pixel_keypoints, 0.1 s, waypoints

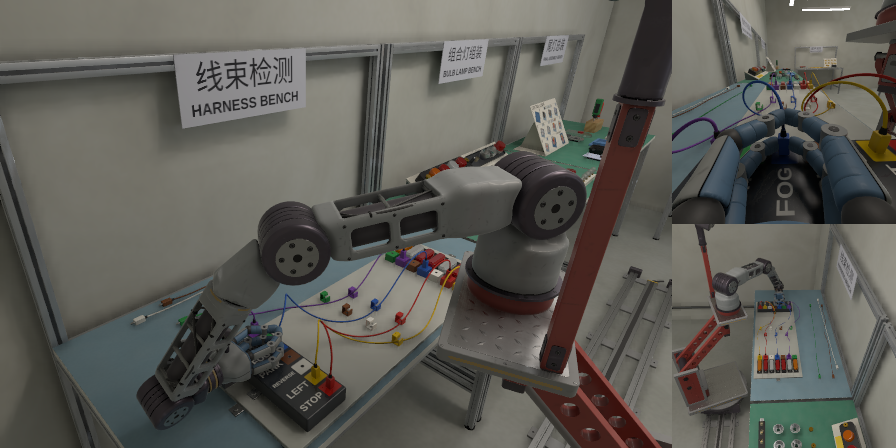R -134 247 955, 68 -26 68, 73 32 -60, 0, tips 19 -4 144, 18 5 146, -18 11 145, -18 -12 146. Base. Camera 1527, 3 -90 -44

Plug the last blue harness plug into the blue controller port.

R390704492432663499441673492t500487502i500511501m500505501r500496500 B500500500
